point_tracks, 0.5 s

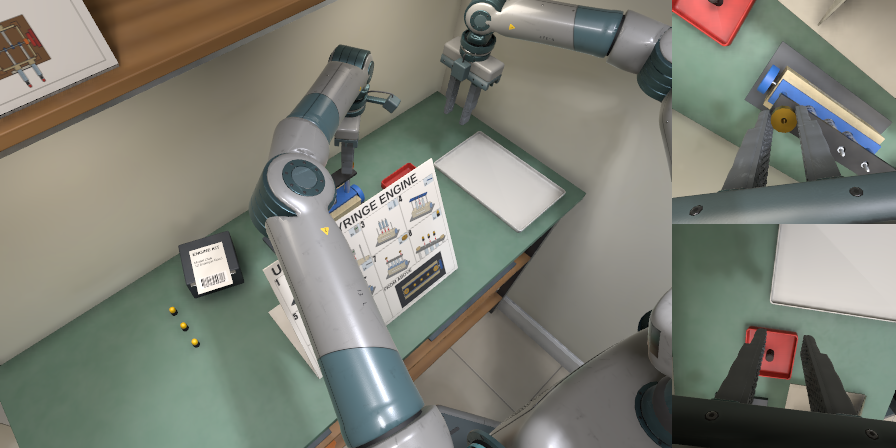R 289 -265 1092, 0 56 83, 64 63 -43, 38. L 27 -140 1048, 0 56 83, -11 82 -56, 26. Base. Camera 977, 0 -56 -83
0: (468.2, 70.1, 0.992)
1: (446.7, 105.8, 1.104)
2: (465.2, 118.8, 1.079)
10: (347.9, 123.1, 0.949)
11: (345.7, 169.6, 1.035)
12: (347.7, 154.5, 1.061)
base: (0.000, 0.000, 0.000)

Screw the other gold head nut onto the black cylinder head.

0: (468.1, 70.1, 0.992)
1: (446.7, 105.7, 1.104)
2: (465.1, 118.7, 1.079)
10: (347.6, 125.7, 0.955)
11: (345.7, 170.1, 1.044)
12: (347.2, 158.2, 1.064)
